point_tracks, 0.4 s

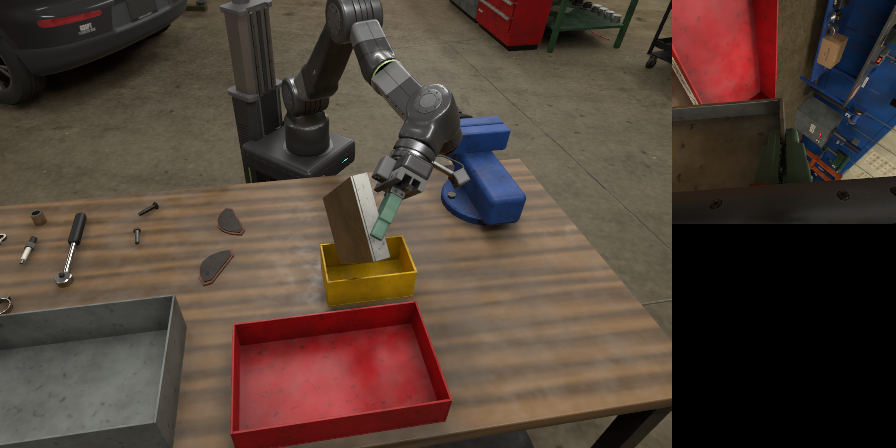R 65 12 714, -44 88 -19, 23 -10 -97, 4. Camera 738, 0 -75 -66
0: (407.2, 165.4, 0.737)
1: (373.9, 231.2, 0.726)
2: (378.7, 230.0, 0.703)

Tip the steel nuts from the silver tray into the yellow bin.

0: (423.3, 173.5, 0.766)
1: (386.9, 232.7, 0.743)
2: (392.4, 231.7, 0.724)
